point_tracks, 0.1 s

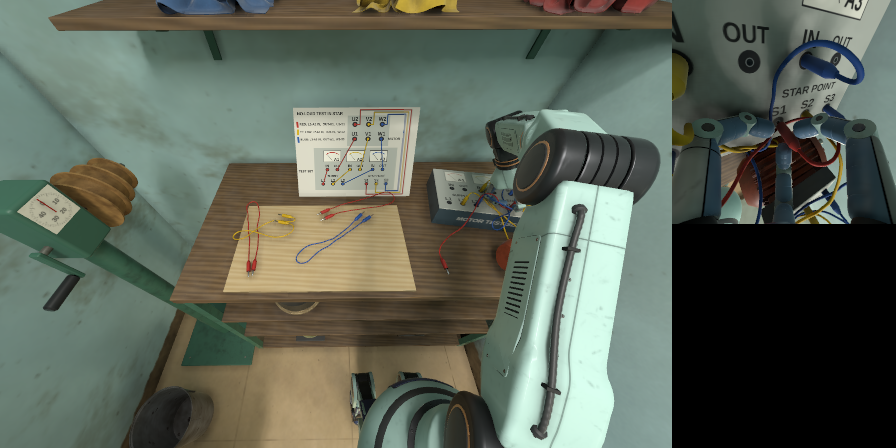R 553 -59 701, 47 72 51, 68 7 -73, 23, tips 0 -20 132, 17 10 133, -17 9 133. Base. Camera 1521, 0 -60 -80
0: (508.6, 172.2, 0.640)
1: (503.1, 204.0, 0.717)
2: (520.4, 204.1, 0.686)
3: (0.000, -0.020, 0.132)
4: (0.017, 0.010, 0.133)
5: (-0.017, 0.009, 0.133)
base: (0.000, 0.000, 0.000)

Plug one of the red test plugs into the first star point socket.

0: (512.6, 171.2, 0.634)
1: (503.2, 203.3, 0.716)
2: (521.1, 204.0, 0.685)
3: (0.000, -0.023, 0.134)
4: (0.016, 0.010, 0.133)
